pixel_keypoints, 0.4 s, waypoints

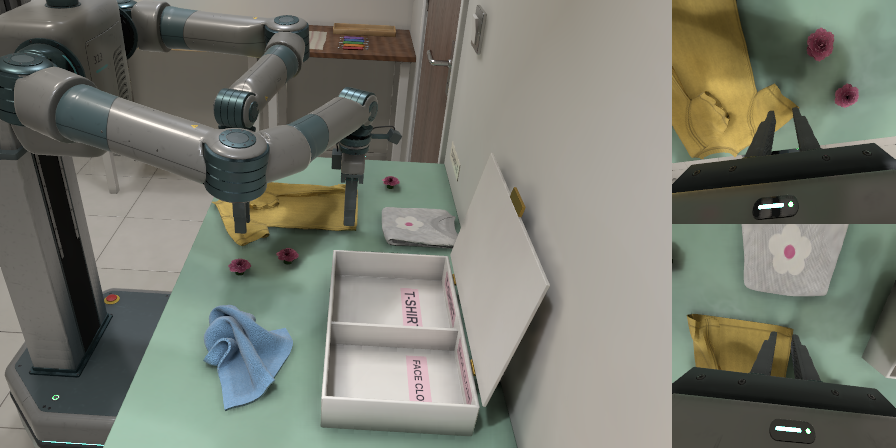R 30 -18 1312, -4 84 54, -4 54 -84, 27. L -202 -4 1256, -4 84 54, -4 54 -84, 32. Base. Camera 723, 4 -84 -54

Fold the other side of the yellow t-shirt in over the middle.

R514426507513487506512504507 L403445512404527512408507511
